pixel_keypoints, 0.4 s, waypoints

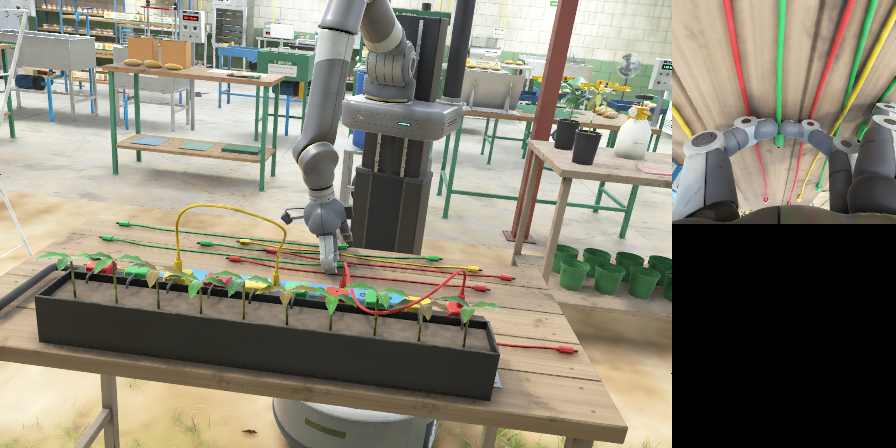R -6 100 1388, 14 91 39, 9 -41 91, 2, tips 0 -20 157, 30 119 162, 0 5 159, -30 119 162. Base. Camera 572, 9 -94 -34

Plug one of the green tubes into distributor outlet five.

R489490499496560501497555497t500509497i500490508m500488493r500488508 B500500500
